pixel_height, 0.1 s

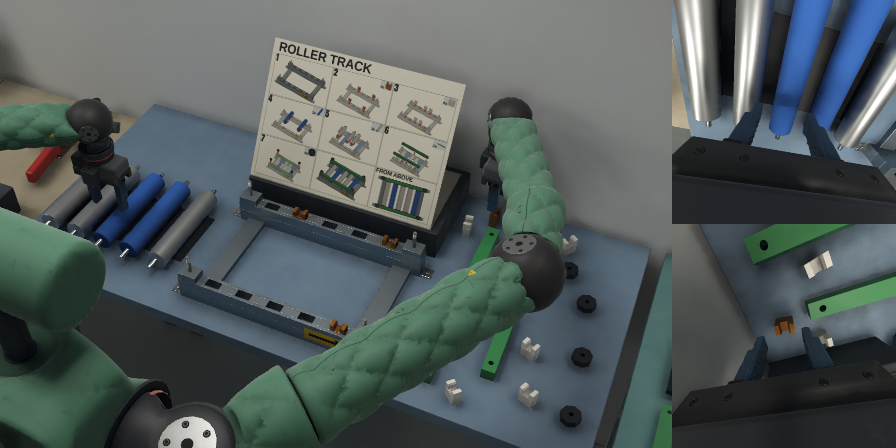R 330 1251 1372, 0 100 0, -50 0 -87, 48. L -489 1235 1357, 0 100 0, 91 0 -43, 57. Base. Camera 1322, -1 69 72, 100 1 0

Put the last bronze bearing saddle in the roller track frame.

R496205049500503500500 L109200087 B500500500
